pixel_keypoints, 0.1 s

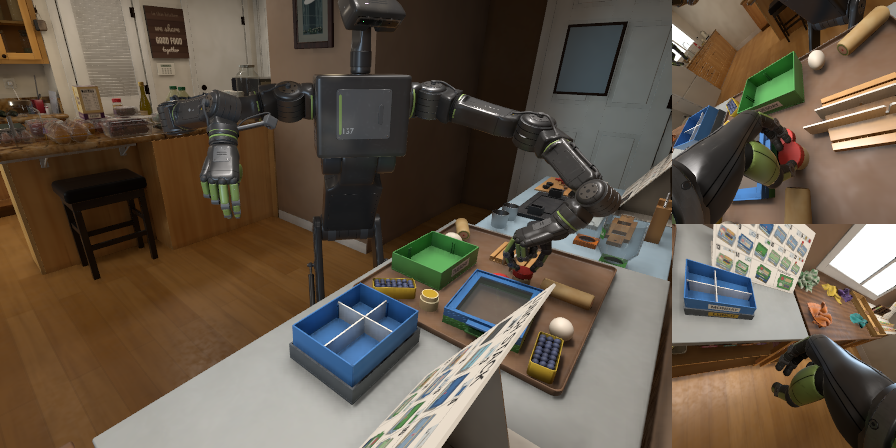R -222 -32 799, -1 89 46, 12 46 -88, 17, tips 15 31 125, 24 63 125, 6 63 125, -10 41 66, -21 39 60. L 467 104 906, 0 92 39, 93 14 -34, 25, tips 16 -27 123, 24 -70 125, 6 -64 122, -10 -43 56, -22 -41 51. Base. Camera 512, 0 -92 -40

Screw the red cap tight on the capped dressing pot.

R391398496399472497397484497t500500500m500500499r500500500l500500500 L697495500698564499675558502t499502501i499501500m500495503r500502503l500500503 B500500500
